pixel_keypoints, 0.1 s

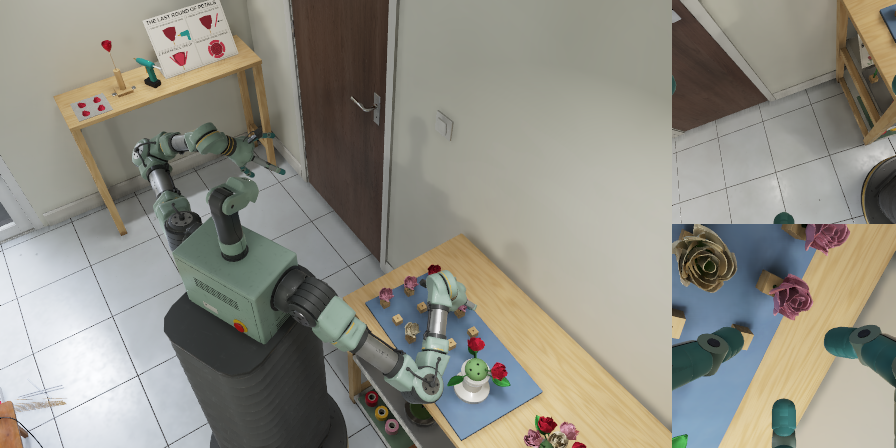R 386 245 1827, 38 30 87, 78 -61 -13, 60, tips 0 -38 147, 33 19 146, -33 19 146. L -216 -201 1833, 65 18 74, 59 48 -64, 142, tips 0 82 147, 71 -41 147, -71 -41 147. Base. Camera 1708, -4 -67 -74

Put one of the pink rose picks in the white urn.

R597593540601614538620585535t500500500i500500500m501500500 L402388500445420500419389500 B500500500
